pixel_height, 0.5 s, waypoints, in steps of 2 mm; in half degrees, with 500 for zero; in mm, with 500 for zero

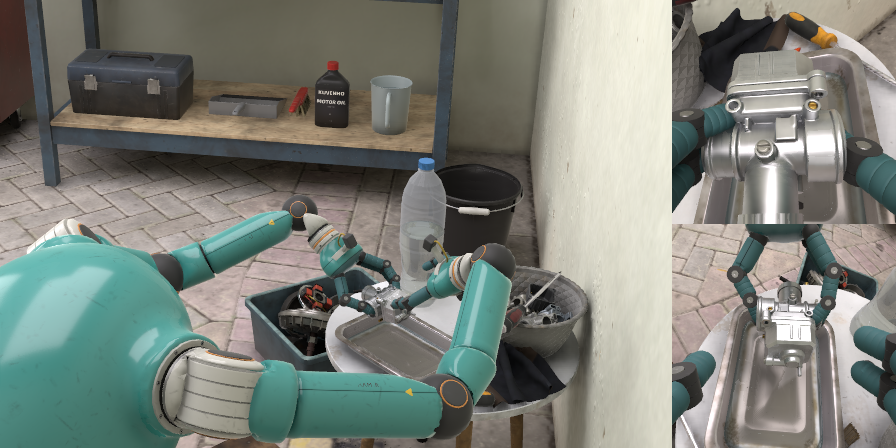R 166 932 1622, -46 57 68, 65 -30 69, 83, tips 0 -51 145, 12 49 147, -12 49 147. L 109 1015 1712, 69 55 -47, -70 31 -64, 51, tips 0 30 144, 12 -35 147, -12 -41 147. Camera 1528, 1 45 90, 100 -2 0

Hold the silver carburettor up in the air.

R415286298500501501501t500501500i500500500m500500500 L373288271500499485486t500480495i500518496m500526495
